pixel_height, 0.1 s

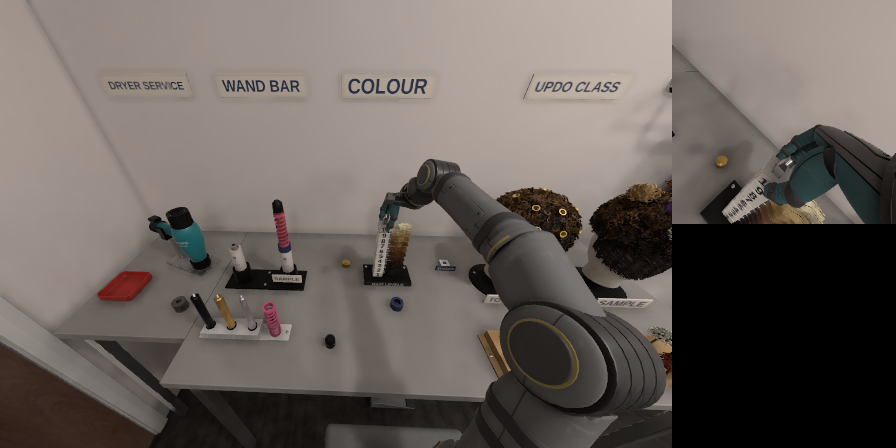R 139 360 514, -21 98 -2, -10 0 99, 27, tips 11 19 105, 18 58 106, 3 58 106. Base. Camera 577, 0 58 82, 100 0 0

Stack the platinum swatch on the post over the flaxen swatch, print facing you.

R384223213500500500502t500499500i500502500m500501500 B500500500
